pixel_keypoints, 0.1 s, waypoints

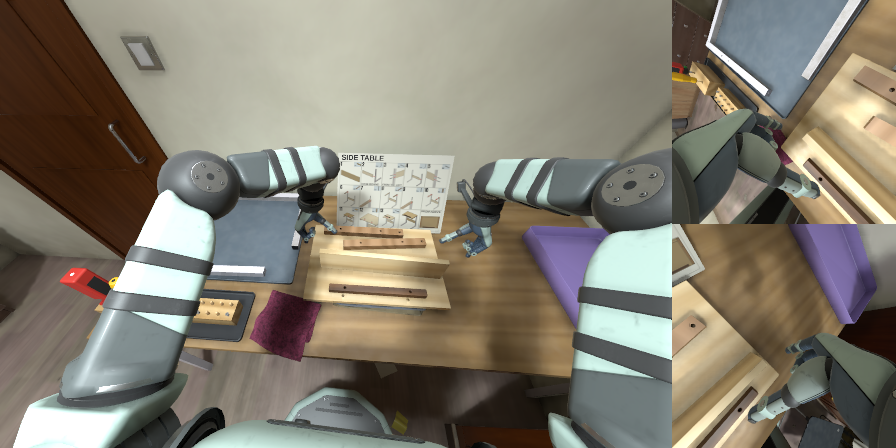R 334 67 620, -49 61 62, 86 43 25, 60, tips 13 -10 103, 13 89 104, 5 37 62, -9 34 56. L -48 34 651, 50 69 52, 86 -31 -41, 60, tips 13 10 103, 13 -89 104, 5 -37 63, -8 -33 56. Base. Head 6 48. Camera 718, -2 -66 -75

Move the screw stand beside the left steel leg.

R659494500t500500500i500500500m500500500r500500500 L458472502493511504473522498t500500500i500500500m500500500r500500500 B500500500
